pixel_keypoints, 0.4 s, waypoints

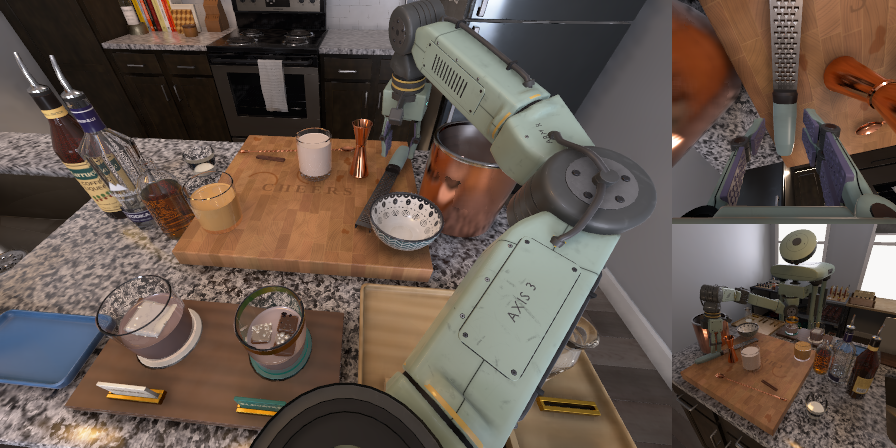R 151 -182 644, 8 59 81, -91 -29 30, 48. Base. Head 5 45. Camera 428, 0 -71 -71

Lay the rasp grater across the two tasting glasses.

R565341549573410543546401542 B500500500
